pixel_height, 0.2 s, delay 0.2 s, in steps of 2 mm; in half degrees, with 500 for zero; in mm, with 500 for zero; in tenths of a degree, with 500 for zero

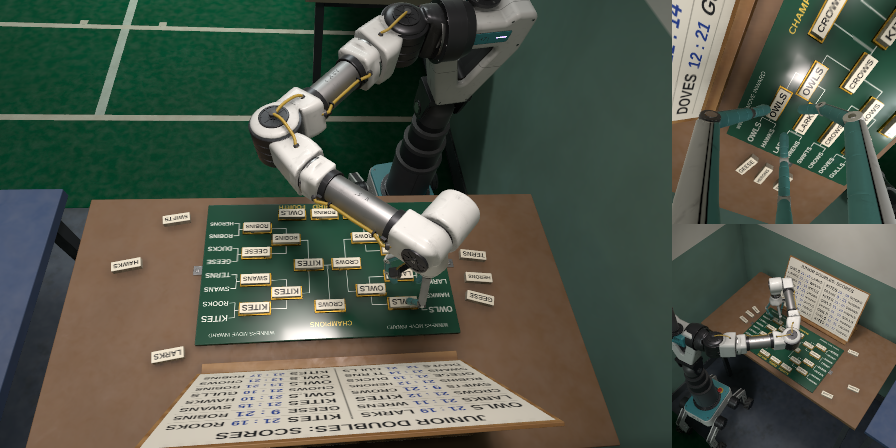R 226 855 337, 0 100 -1, -5 1 100, 48, tips 0 -30 199, 26 16 200, -27 16 199. Base. Camera 1743, 7 87 50, 100 -8 0

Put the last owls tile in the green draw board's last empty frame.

R399241473500500500499t500500500i500500500m500500500 B500500500
